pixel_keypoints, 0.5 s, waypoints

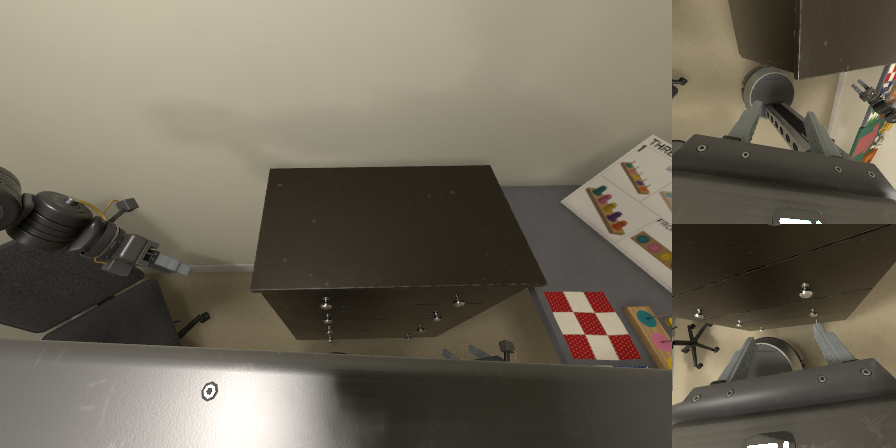R 362 373 750, -26 -4 96, 96 -1 26, 80. L -350 97 560, 48 49 73, 85 -6 -52, 60. Base. Camera 1054, 0 -54 -84

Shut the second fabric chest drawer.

done
